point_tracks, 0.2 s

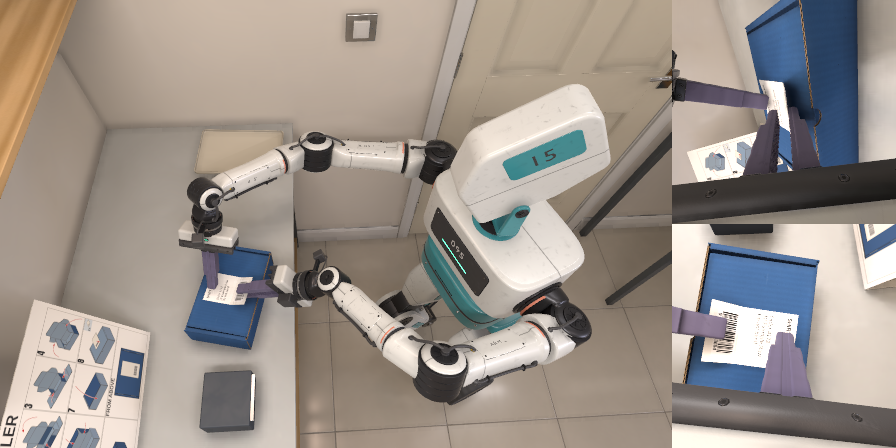R -310 147 1158, -9 82 56, -98 -16 8, 0. L -226 166 1144, -86 14 49, 48 54 69, 14. Base. Camera 2005, 1 -52 -86
0: (208.4, 243.5, 1.091)
1: (215.5, 282.3, 1.158)
2: (207.8, 280.9, 1.159)
10: (283.0, 286.4, 1.085)
11: (248.2, 292.7, 1.156)
12: (239.9, 286.7, 1.132)
base: (0.000, 0.000, 0.000)

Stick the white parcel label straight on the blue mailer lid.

0: (208.6, 245.0, 1.097)
1: (215.9, 283.3, 1.164)
2: (208.3, 282.0, 1.166)
10: (285.7, 286.6, 1.082)
11: (251.4, 293.3, 1.155)
12: (241.8, 286.4, 1.128)
